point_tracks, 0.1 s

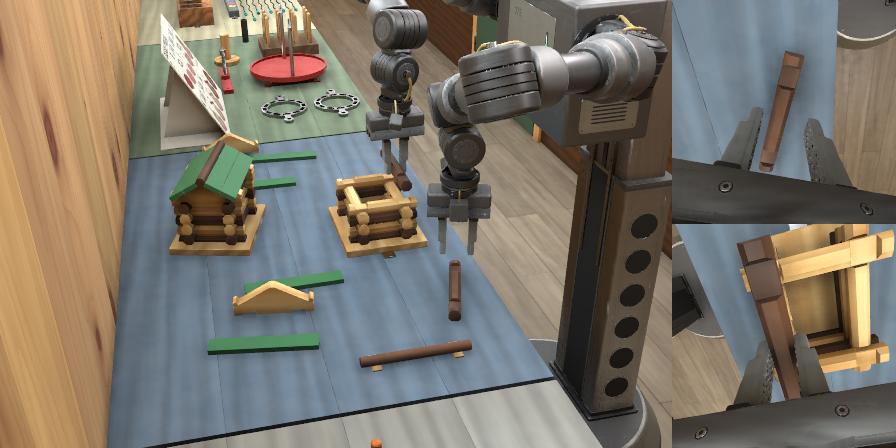R 123 -119 1622, 5 87 49, -98 13 -15, 21. L 223 42 1445, 4 87 49, 99 3 -13, 40. Base. Camera 838, -4 -87 -49
0: (393.8, 111.3, 1.564)
1: (403.8, 164.5, 1.625)
2: (384.8, 166.9, 1.619)
10: (458.3, 187.9, 1.385)
11: (472.1, 246.3, 1.441)
12: (439.4, 245.2, 1.448)
base: (0.000, 0.000, 0.000)

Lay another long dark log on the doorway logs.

0: (394.2, 115.6, 1.568)
1: (399.4, 169.1, 1.628)
2: (390.1, 170.2, 1.625)
10: (457.8, 196.4, 1.386)
11: (471.7, 254.4, 1.441)
12: (439.0, 253.4, 1.448)
